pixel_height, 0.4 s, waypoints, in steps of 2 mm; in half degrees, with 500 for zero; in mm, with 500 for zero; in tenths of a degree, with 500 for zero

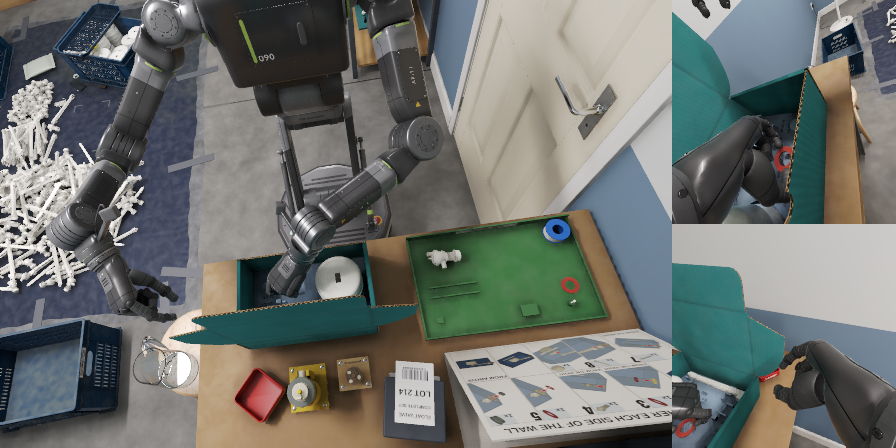R -413 715 179, 60 79 -9, 13 -20 -97, 5, tips 15 38 124, 21 80 126, 5 36 72, -9 33 67, -20 34 62. L -214 897 264, 1 100 0, 75 -1 66, 20, tips 17 -22 107, 17 -69 108, 6 -45 65, -10 -42 58, -22 -41 52. Base. Camera 1776, -10 90 42, 99 11 0

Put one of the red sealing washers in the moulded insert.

R169301530500500500500t500500500i500500501m500500500r500500501l501500500 L291283436499500505485t500497499i501505498m500500500r500500500l500500500 B500500500
